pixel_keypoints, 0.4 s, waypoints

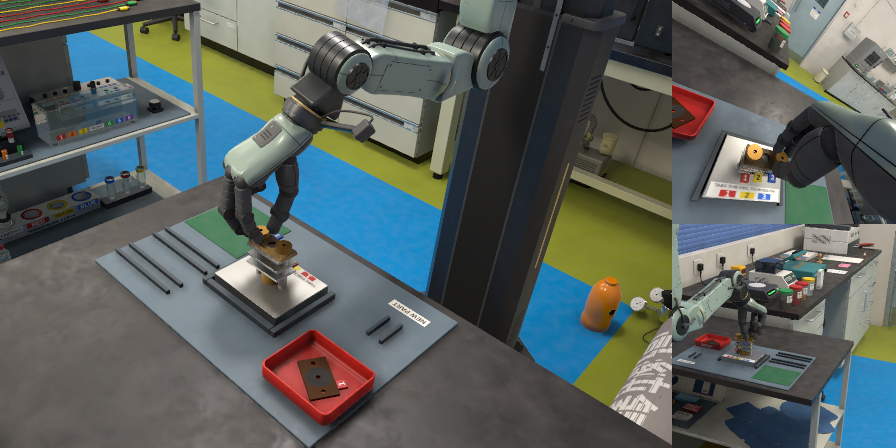R -110 4 926, -7 83 55, -88 21 -43, 14, tips 18 38 148, 31 68 150, 9 74 151, -13 51 68. Base. Camera 641, 8 -83 -56

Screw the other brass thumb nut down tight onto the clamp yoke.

R426395502432503496418501510t506517495i498493498m499485493r500499500 B500500500
